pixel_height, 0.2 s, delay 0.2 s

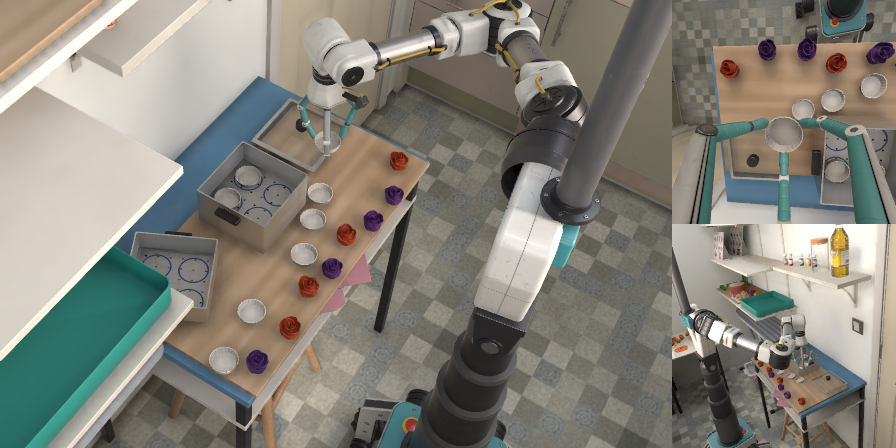R 102 1486 1355, 8 100 4, -87 9 -48, 52, tips 0 -32 199, 27 16 199, -28 16 200. Base. Camera 1640, 6 79 60, 100 -8 0

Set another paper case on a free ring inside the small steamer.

R290162141500522500497t500501501i498499500m501499500 B500500500
